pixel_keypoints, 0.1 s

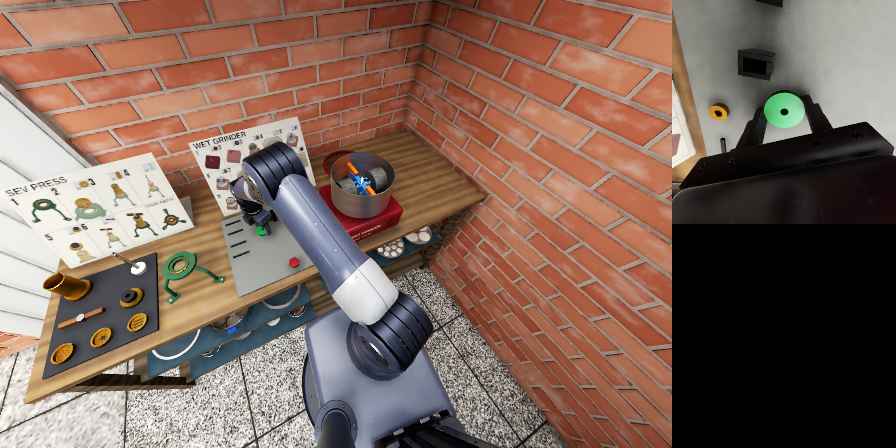R -289 17 889, 0 58 81, 80 48 -35, 53. Base. Camera 757, 0 -58 -81

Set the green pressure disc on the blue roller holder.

R418474495421498493432510498
